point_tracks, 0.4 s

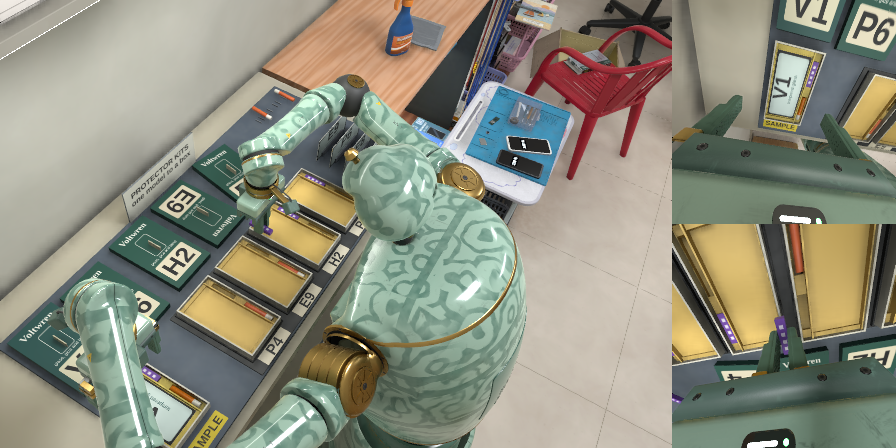R -162 2 1264, -10 62 78, -48 66 -58, 12. L -335 244 939, -10 62 78, 50 -64 58, 110. Base. Camera 1898, 11 -61 -78
0: (260.3, 187.1, 1.171)
1: (264.4, 219.1, 1.274)
2: (256.4, 228.7, 1.255)
10: (113.3, 339.3, 0.846)
11: (155.0, 343.3, 0.977)
12: (98.2, 407.2, 0.901)
base: (0.000, 0.000, 0.000)

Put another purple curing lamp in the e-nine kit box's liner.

0: (256.0, 204.0, 1.153)
1: (259.7, 235.9, 1.254)
2: (252.4, 244.6, 1.237)
10: (113.4, 339.3, 0.846)
11: (155.1, 343.2, 0.977)
12: (98.3, 407.1, 0.901)
